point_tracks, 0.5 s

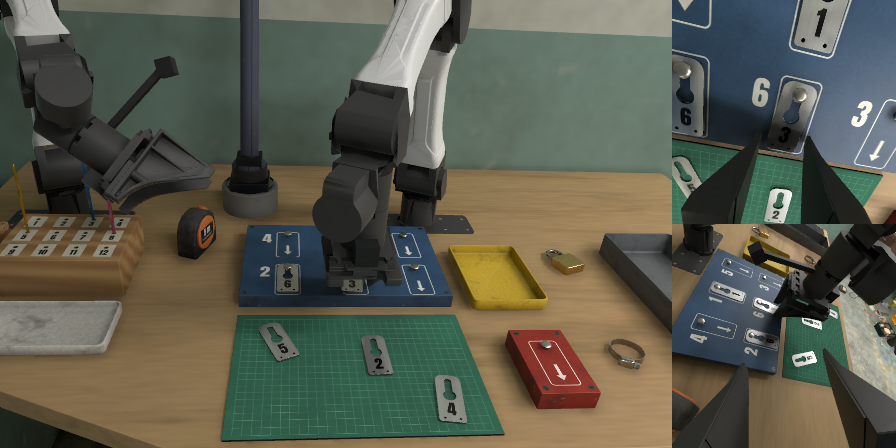R -173 -64 727, 81 56 17, 27 -10 -96, 75. L 24 76 785, -5 86 51, 99 0 10, 43. Camera 478, 5 -88 -48
0: (122.0, 119.3, 0.707)
1: (201.1, 180.2, 0.772)
2: (204.0, 166.5, 0.681)
10: (358.1, 202.4, 0.724)
11: (373.8, 276.8, 0.788)
12: (329.5, 277.2, 0.782)

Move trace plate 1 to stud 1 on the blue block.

0: (122.0, 119.3, 0.707)
1: (201.1, 180.2, 0.773)
2: (204.0, 166.5, 0.682)
10: (357.1, 205.4, 0.721)
11: (372.8, 280.8, 0.784)
12: (328.2, 280.9, 0.778)
